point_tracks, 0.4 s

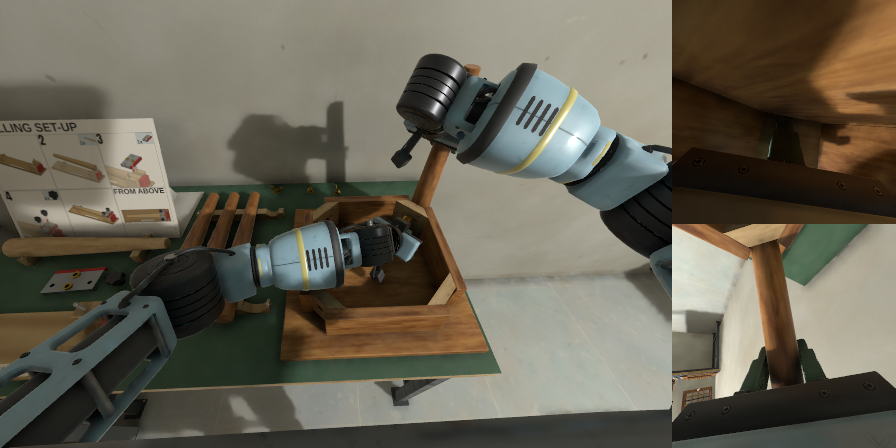R 231 -171 506, 50 3 87, -74 -51 44, 37. L 182 24 618, 55 -7 83, -74 -52 44, 0. Base. Camera 519, 0 -66 -75
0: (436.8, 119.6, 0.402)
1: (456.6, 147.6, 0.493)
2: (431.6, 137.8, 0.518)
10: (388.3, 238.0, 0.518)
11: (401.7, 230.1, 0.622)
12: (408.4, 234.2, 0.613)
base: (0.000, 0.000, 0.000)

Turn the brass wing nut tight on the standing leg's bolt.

0: (435.9, 123.2, 0.408)
1: (453.0, 150.4, 0.502)
2: (432.6, 142.5, 0.523)
10: (376.0, 227.3, 0.528)
11: (391.1, 221.3, 0.632)
12: (397.5, 225.2, 0.624)
